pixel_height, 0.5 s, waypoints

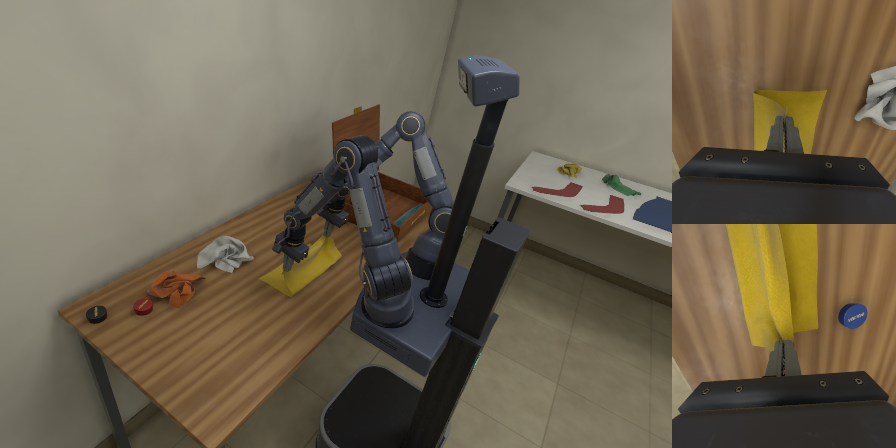R 63 895 1290, -11 99 7, -80 -13 58, 2. L -71 907 1083, -12 99 8, -80 -14 58, 3. Base. Camera 1006, 6 55 83, 99 -11 0

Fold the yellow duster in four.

R319233089506500508501 L279265082506500508501 B500500500
